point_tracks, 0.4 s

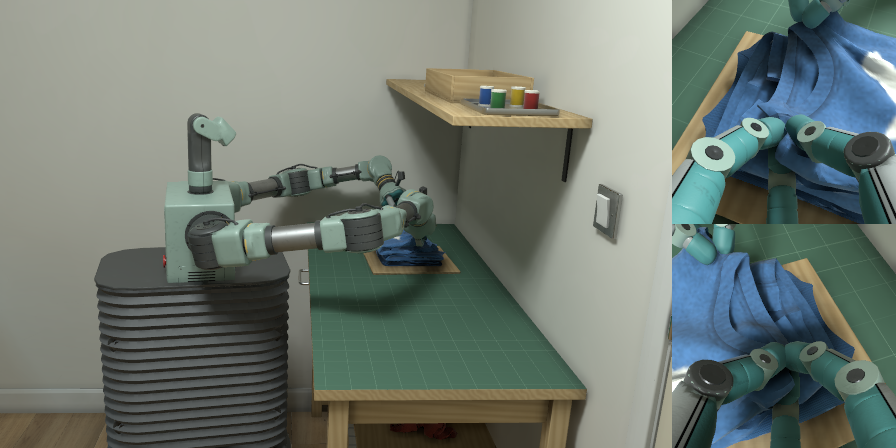R 254 27 1968, 20 31 93, 75 56 -35, 1, tips 0 -5 148, 5 4 148, -11 8 148. L 222 -8 2089, 35 74 -58, -65 -25 -71, 0, tips 0 10 148, 5 -4 149, -5 -5 148. Base. Camera 672, 3 -96 -28
0: (417.9, 219.6, 1.856)
1: (418.4, 230.3, 1.972)
2: (424.0, 234.3, 1.964)
3: (0.000, -0.005, 0.148)
4: (0.005, 0.004, 0.148)
5: (-0.011, 0.008, 0.148)
10: (390.8, 193.0, 2.158)
11: (404.1, 219.6, 2.082)
12: (407.8, 221.2, 2.096)
13: (0.000, 0.010, 0.148)
14: (0.005, -0.004, 0.149)
15: (-0.005, -0.005, 0.148)
base: (0.000, 0.000, 0.000)

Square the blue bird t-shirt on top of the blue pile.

0: (422.9, 219.6, 1.856)
1: (421.1, 228.9, 1.974)
2: (430.9, 235.8, 1.962)
3: (0.000, 0.014, 0.137)
4: (-0.017, -0.009, 0.131)
5: (0.013, -0.007, 0.133)
10: (394.9, 193.1, 2.158)
11: (407.5, 218.9, 2.076)
12: (414.2, 221.8, 2.104)
13: (0.000, -0.010, 0.137)
14: (-0.019, 0.011, 0.131)
15: (0.017, 0.009, 0.131)
